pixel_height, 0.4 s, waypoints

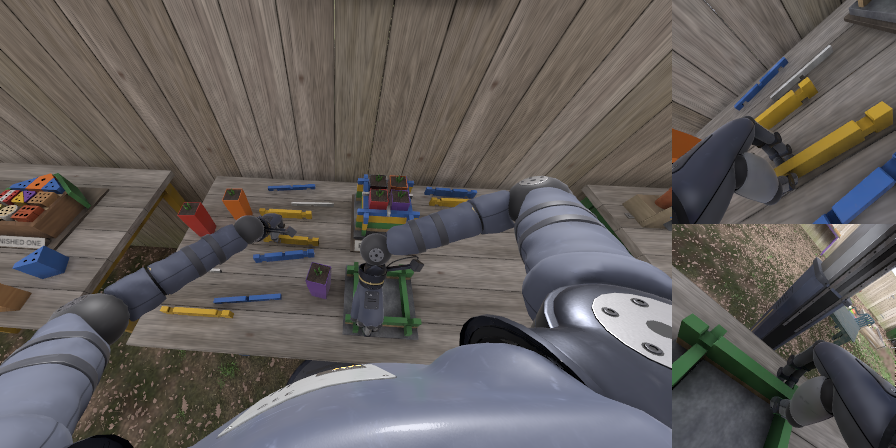R 85 641 140, -9 100 -1, -4 -2 -100, 11, tips 15 33 125, 24 59 126, 6 58 126, -10 43 56, -22 42 51. L -200 669 421, 0 100 0, -7 0 -100, 9, tips 15 -33 124, 24 -56 126, 6 -57 125, -10 -41 57, -22 -41 52. Base. Camera 701, 0 82 58, 100 0 0

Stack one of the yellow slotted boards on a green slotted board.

R367313086500504500518t500492500i500509500m500510500r500498503l501498502 L277230108500516499491t502482494i498510496m500508496r499498498l500500500 B500500500
